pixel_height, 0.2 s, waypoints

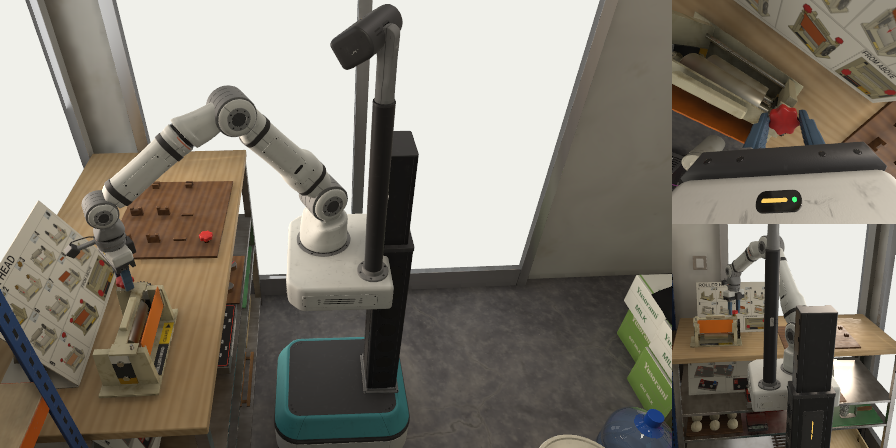R -530 938 949, 0 100 0, -67 0 74, 42. Base. Camera 1099, 0 62 78, 100 -1 0

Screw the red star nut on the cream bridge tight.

R124279161501562499494 B500500500
